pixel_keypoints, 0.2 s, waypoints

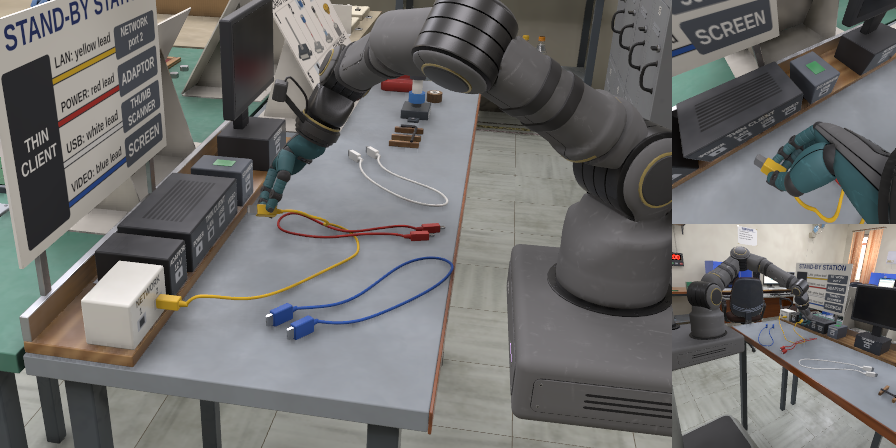R -95 -25 1159, -33 90 -30, -36 17 92, 8, tips 13 27 104, 18 48 105, 4 48 105. Base. Camera 552, 2 -90 -43

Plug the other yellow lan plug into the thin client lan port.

R468373508438469497436477491t501513496i499493497m500495498 B501500500
